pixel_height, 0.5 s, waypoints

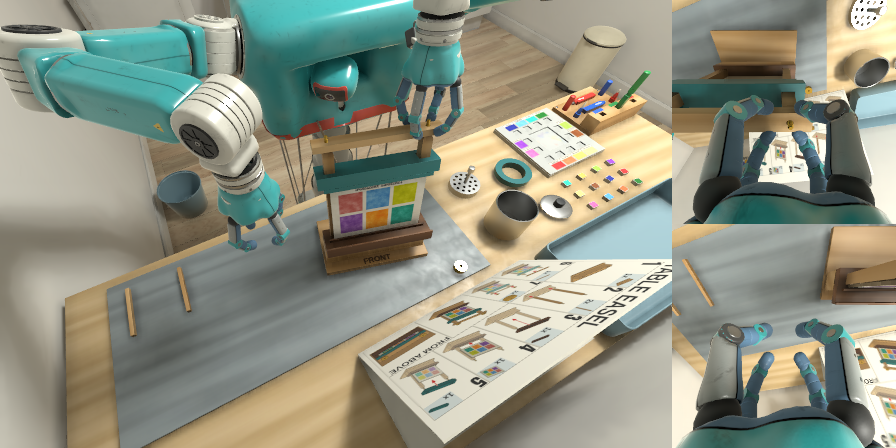R -127 421 268, -1 100 0, 84 1 -55, 38, tips 0 -26 123, 26 0 123, 0 26 123, -26 0 123. L 137 341 418, 4 98 -19, 56 13 82, 34, tips 0 24 122, 24 0 122, 0 -23 122, -23 0 123. Base. Camera 646, -2 83 55, 100 2 0

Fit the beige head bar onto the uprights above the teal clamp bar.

R262230225500500500501t500500500i500500500m500500500r500500500 L424125305500500500533t500517500i517500500m500482500r481500500 B500500500
